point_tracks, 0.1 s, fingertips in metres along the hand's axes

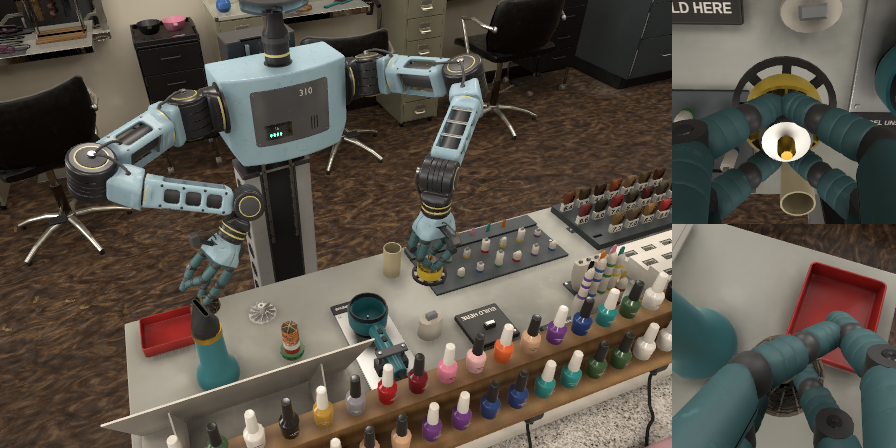R -291 145 1127, -49 86 13, -64 -45 62, 0, tips 19 23 123, 19 33 139, -19 12 140, -19 -12 140. L 208 80 1155, 3 79 61, -94 24 -26, 0, tips 20 5 128, 19 -7 129, -19 -9 129, -19 10 130. Base. Camera 929, -4 -79 -61
0: (225.0, 242.7, 1.112)
1: (201.4, 293.3, 1.121)
2: (196.9, 288.3, 1.133)
3 thumb: (0.019, 0.023, 0.123)
4 index: (0.019, 0.033, 0.139)
5 middle: (-0.019, 0.012, 0.140)
6 ring: (-0.019, -0.012, 0.140)
10: (434.0, 215.6, 1.082)
11: (425.6, 260.6, 1.152)
12: (433.7, 258.3, 1.157)
13 thumb: (0.020, 0.005, 0.128)
14 index: (0.019, -0.007, 0.129)
15 middle: (-0.019, -0.009, 0.129)
16 ring: (-0.019, 0.010, 0.130)
base: (0.000, 0.000, 0.000)

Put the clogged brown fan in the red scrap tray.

0: (201.0, 249.8, 1.106)
1: (173.8, 296.5, 1.125)
2: (171.4, 290.7, 1.139)
3 thumb: (0.019, 0.028, 0.119)
4 index: (0.019, 0.022, 0.139)
5 middle: (-0.019, -0.029, 0.120)
6 ring: (-0.019, 0.030, 0.119)
10: (434.0, 215.4, 1.081)
11: (425.5, 260.5, 1.152)
12: (433.7, 258.2, 1.157)
13 thumb: (0.018, -0.007, 0.121)
14 index: (0.019, 0.019, 0.113)
15 middle: (-0.019, 0.016, 0.114)
16 ring: (-0.019, -0.019, 0.112)
